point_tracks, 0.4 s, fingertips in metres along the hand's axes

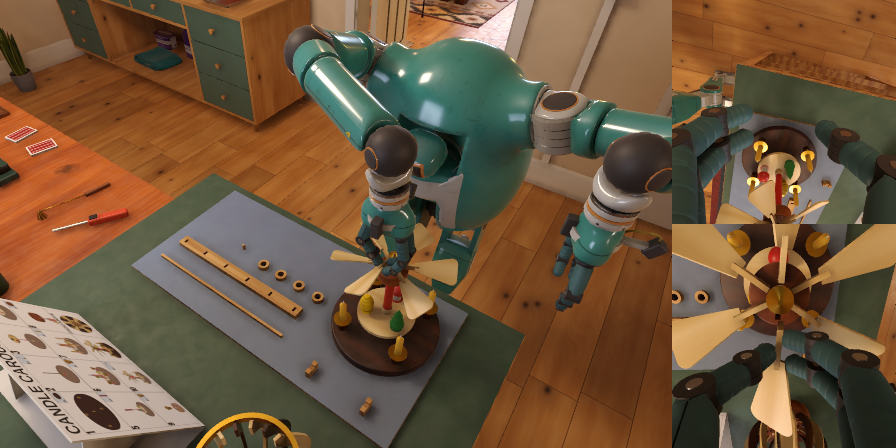R 87 68 778, 4 72 69, 84 34 -41, 4, tips 0 -14 145, 12 6 146, -12 7 146. L 355 96 686, -1 72 70, -43 63 -65, 50, tips 0 34 145, 12 -33 147, -12 -33 147. Base. Camera 850, 0 -72 -69
0: (387.1, 211.2, 0.695)
1: (378.6, 259.2, 0.783)
2: (390.7, 264.4, 0.773)
3 thumb: (0.000, -0.014, 0.145)
4 index: (0.012, 0.006, 0.146)
5 middle: (-0.012, 0.007, 0.146)
10: (596.9, 230.3, 0.602)
11: (562.1, 301.6, 0.663)
12: (566.5, 269.3, 0.708)
13 thumb: (0.000, 0.034, 0.145)
14 index: (0.012, -0.033, 0.147)
15 middle: (-0.012, -0.033, 0.147)
base: (0.000, 0.000, 0.000)

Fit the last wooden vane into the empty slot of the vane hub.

0: (390.7, 219.2, 0.708)
1: (380.2, 264.1, 0.798)
2: (390.2, 268.6, 0.791)
3 thumb: (0.000, -0.008, 0.143)
4 index: (0.012, 0.002, 0.144)
5 middle: (-0.012, 0.001, 0.144)
10: (596.9, 230.3, 0.602)
11: (562.1, 301.8, 0.663)
12: (566.6, 269.2, 0.708)
